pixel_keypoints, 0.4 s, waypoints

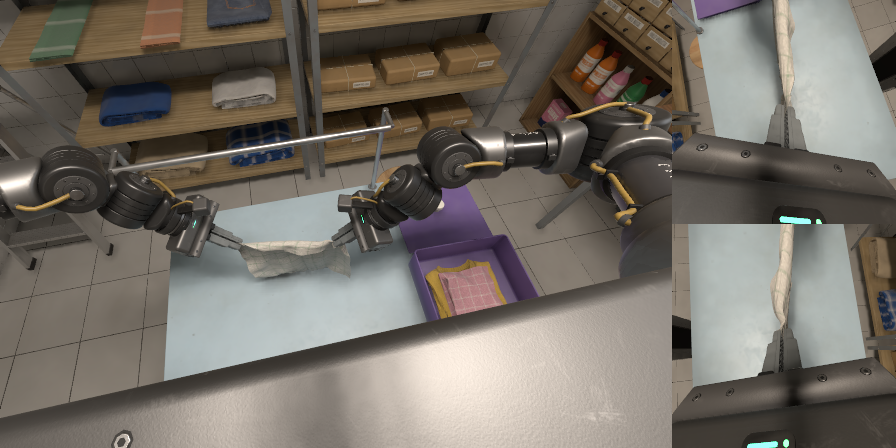R 7 34 656, -58 41 71, -29 -91 29, 2. L -217 40 653, 58 38 72, -22 92 -31, 2. Base. Head -12 60. Camera 795, 0 -50 -87

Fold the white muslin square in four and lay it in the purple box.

R539515503505556503501538505 L348523502397561502401542504 B500500500 E499500
